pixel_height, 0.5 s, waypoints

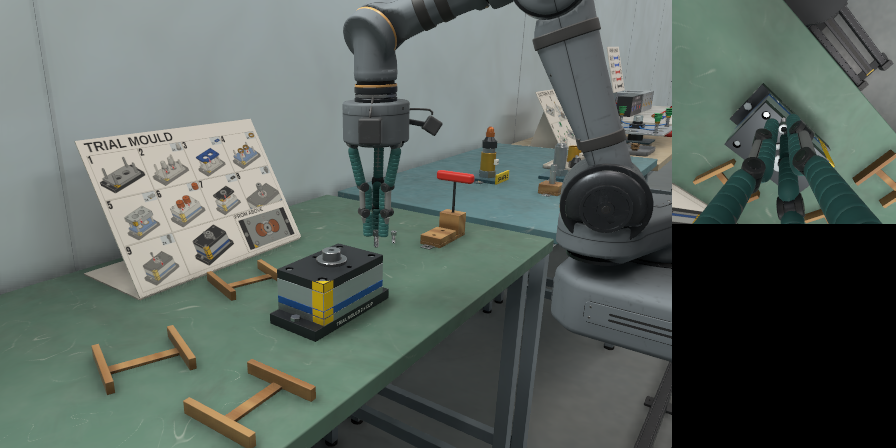R 63 267 835, 2 100 1, 75 -1 -66, 12. Base. Camera 411, 0 30 95, 100 1 0

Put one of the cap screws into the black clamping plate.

R348241129499495501496
